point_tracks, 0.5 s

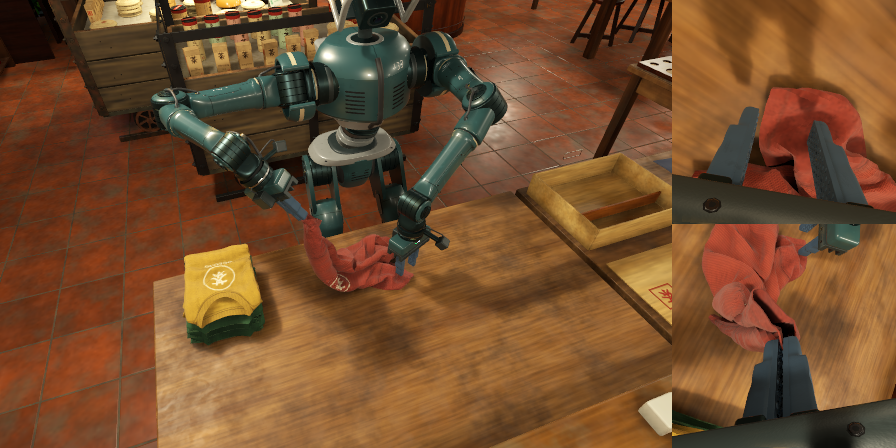R -81 -23 948, 61 57 55, 72 -10 -69, 2. L 186 111 1119, 2 73 68, -74 47 -49, 39. Base. Camera 1691, -2 -73 -68
0: (261.5, 179.3, 0.882)
1: (295.9, 213.5, 0.955)
2: (302.3, 212.3, 0.940)
10: (409.5, 232.2, 1.037)
11: (397.6, 270.6, 1.104)
12: (412.1, 259.0, 1.133)
base: (0.000, 0.000, 0.000)

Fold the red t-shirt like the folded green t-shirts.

0: (261.4, 179.2, 0.882)
1: (296.1, 213.3, 0.954)
2: (302.0, 212.3, 0.941)
10: (408.6, 239.3, 1.053)
11: (397.2, 276.7, 1.120)
12: (411.3, 264.9, 1.149)
